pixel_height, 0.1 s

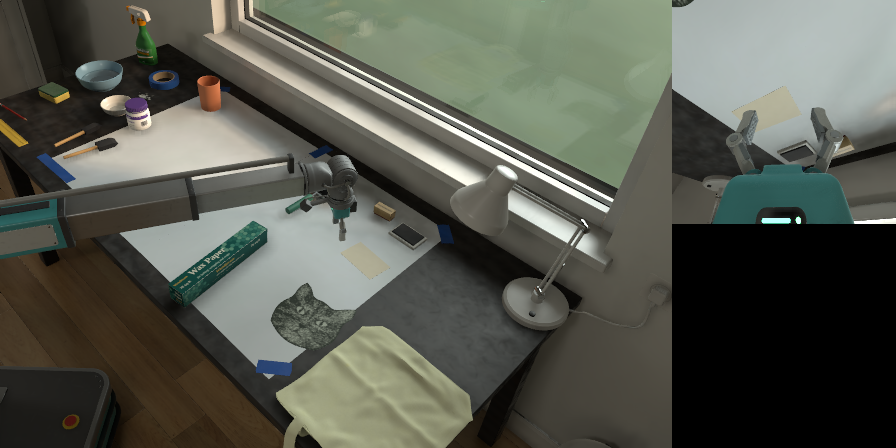R 57 1106 1203, 1 100 0, -24 0 97, 59. Camera 1196, 3 67 74, 100 -4 0

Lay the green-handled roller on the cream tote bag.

R330217090500485500500
